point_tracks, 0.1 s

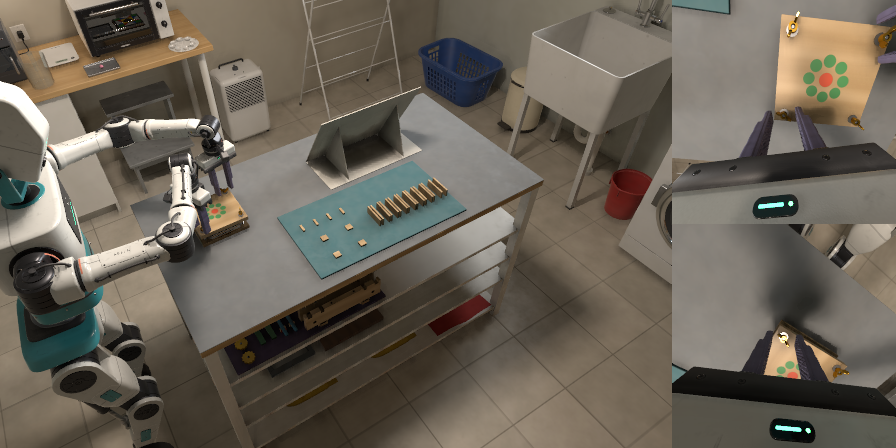R -438 8 1681, 4 70 71, -82 -38 42, 42. L -392 -125 1810, 4 69 72, -70 53 -48, 42. Base. Camera 2132, -4 -70 -72
0: (191.6, 198.4, 1.596)
1: (207.1, 229.2, 1.668)
2: (193.6, 221.9, 1.694)
10: (216.2, 160.6, 1.724)
11: (215.9, 191.7, 1.796)
12: (230.1, 182.9, 1.825)
base: (0.000, 0.000, 0.000)

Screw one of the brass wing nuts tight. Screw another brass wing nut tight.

0: (191.5, 198.4, 1.596)
1: (202.9, 226.6, 1.677)
2: (197.7, 224.5, 1.685)
10: (216.2, 160.6, 1.724)
11: (220.8, 189.0, 1.805)
12: (225.4, 185.6, 1.816)
